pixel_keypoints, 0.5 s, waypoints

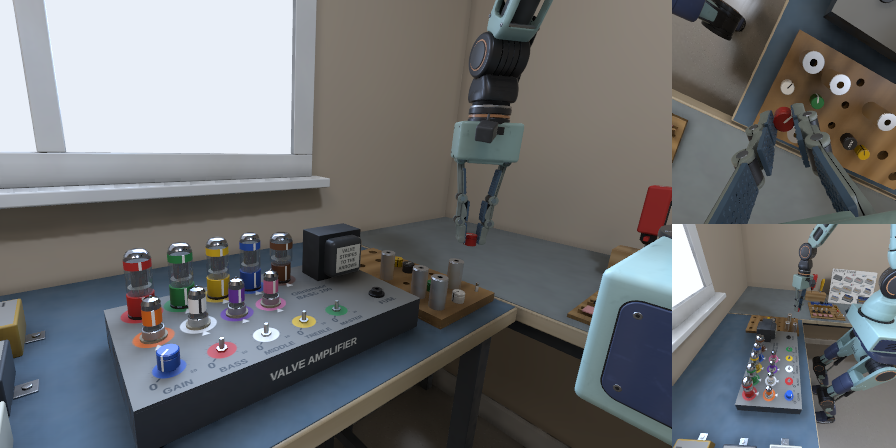R 238 12 605, -5 97 24, -99 -8 12, 20. Base. Camera 297, 5 -97 -24

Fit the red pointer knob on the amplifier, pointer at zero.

R552405291553530317536532284 B500500500
